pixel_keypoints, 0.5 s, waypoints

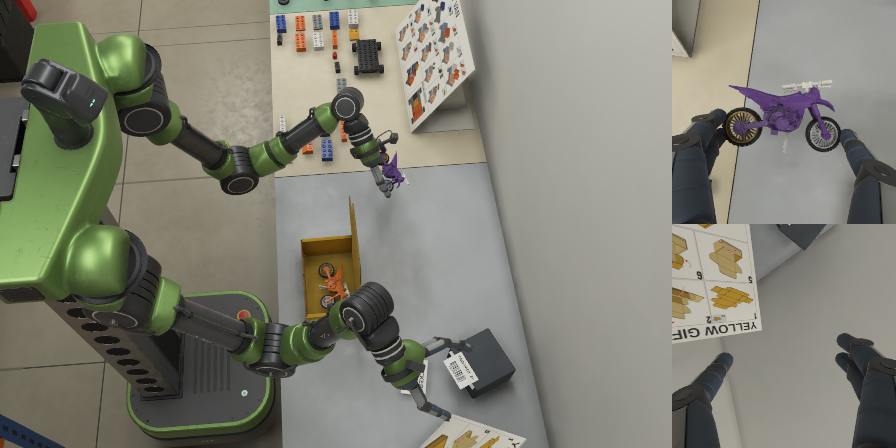R 221 295 1261, 84 36 41, 29 -93 22, 114, tips 0 -66 146, 12 65 147, -12 65 147. L 126 -143 1794, 39 41 82, 12 86 -49, 123, tips 0 71 145, 12 -70 147, -12 -70 147. Base. Camera 2419, -3 -49 -87

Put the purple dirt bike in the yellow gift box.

R565702491606783491625674492t500500500i500500500m500500500 L465373492492438481489384485t500487503i500511503m500511503 B500500500
